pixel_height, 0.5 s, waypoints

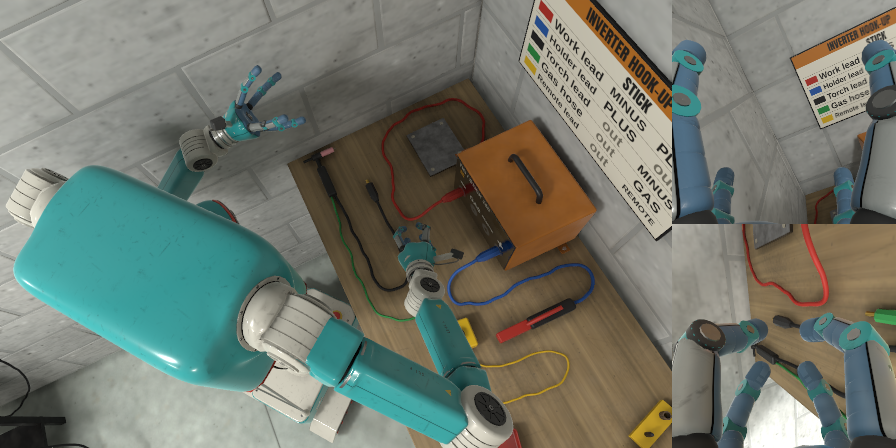R -6 1147 414, -7 54 84, -57 67 -48, 36, tips 0 -25 123, 24 0 123, 0 24 123, -24 0 123. L -251 811 598, 90 -30 31, 21 -31 -92, 126, tips 0 73 123, 73 0 123, 0 -73 123, -73 0 123. Base. Camera 1291, -16 92 36, 99 17 0

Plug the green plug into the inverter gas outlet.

R412235114506451446501t500500499i501500500m500501500r499500500 L279096480500500500500 B500500500
